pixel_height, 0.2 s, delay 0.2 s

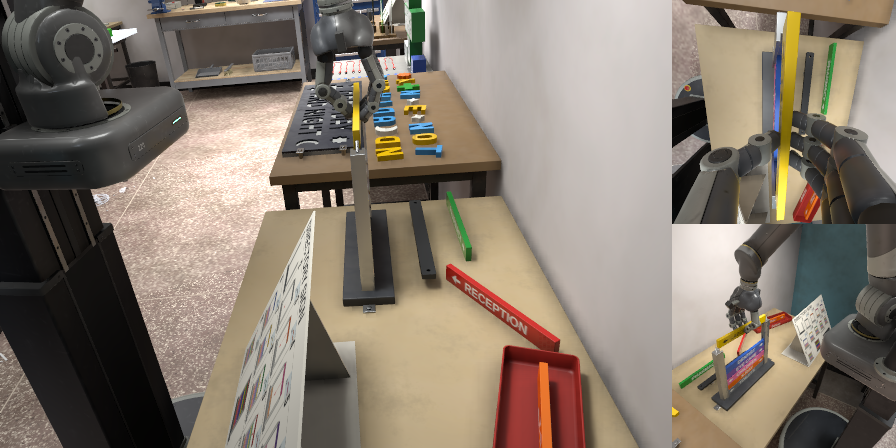R 11 287 980, 12 99 4, 99 -12 -4, 6, tips 0 -15 174, 30 14 177, 0 14 177, -30 14 177. Base. Camera 623, -5 48 88, 100 9 0

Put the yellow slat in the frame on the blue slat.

R355110329499500500494t500525487i500486494m500483493r500485494 B500500500
